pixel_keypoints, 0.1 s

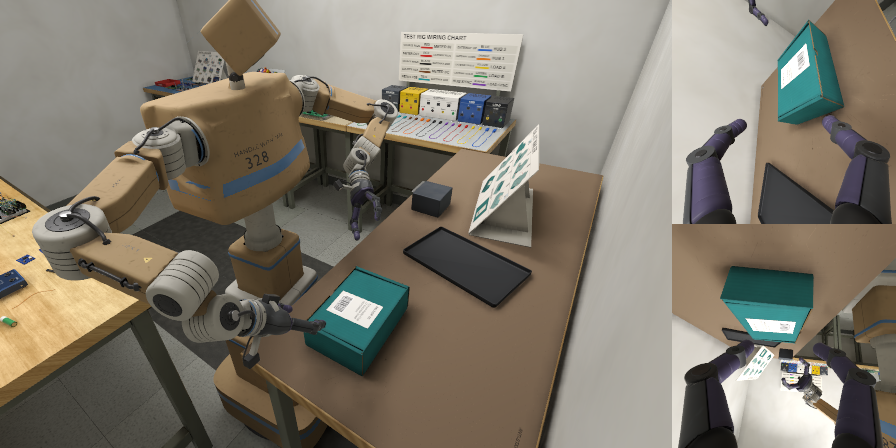R -68 189 728, 48 21 85, -83 -22 52, 69, tips 0 -43 146, 0 43 147. L 85 5 983, 9 84 -54, -46 51 73, 90, tips 0 54 146, 0 -53 147. Base. Camera 719, -5 -83 -55

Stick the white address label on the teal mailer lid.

R406658439468668444432641452t500500500i500500500 L524450500519517503541485497t500500500i500500500
